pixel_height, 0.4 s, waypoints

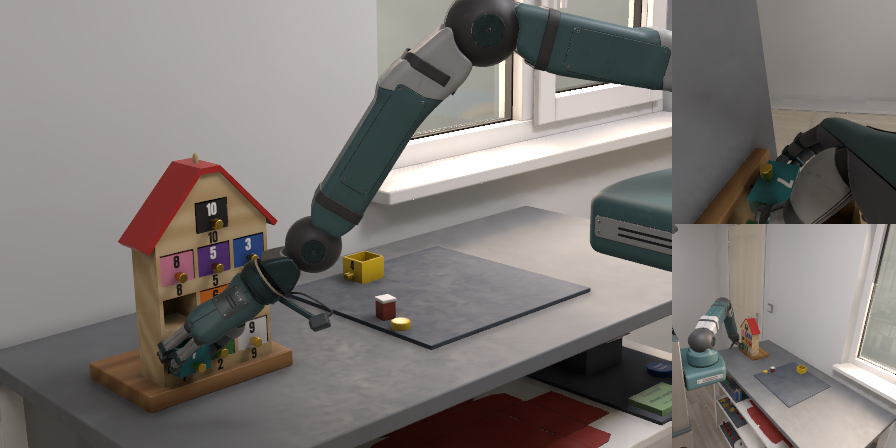R -213 568 1426, -47 73 50, -73 0 -69, 47, tips 15 15 124, 21 77 126, 4 77 126. Base. Camera 638, -1 26 97, 100 3 0

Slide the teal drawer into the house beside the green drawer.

R192355070500500500507t500495500i500505500m500505500 B500500500
